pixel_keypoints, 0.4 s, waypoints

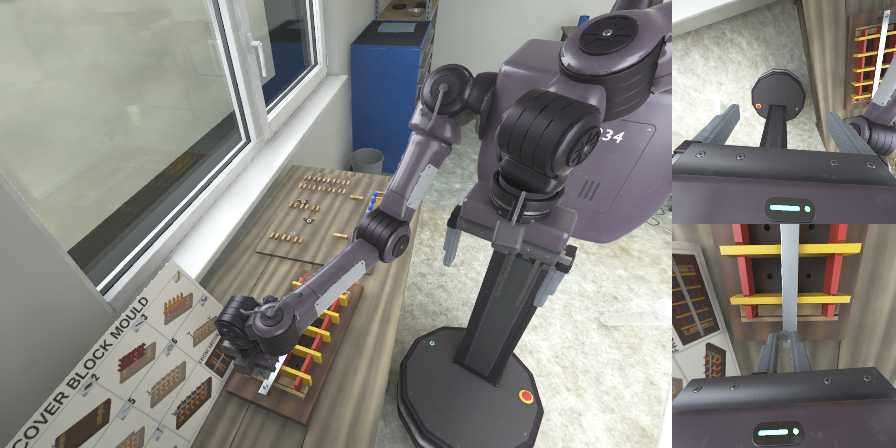R -163 324 772, 6 74 67, 95 17 -26, 14. L 211 68 470, 6 75 66, -80 -37 48, 110. Base. Camera 854, -5 -75 -66

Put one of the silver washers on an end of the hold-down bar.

R415692493423731491431735496 L681470500 B500500500
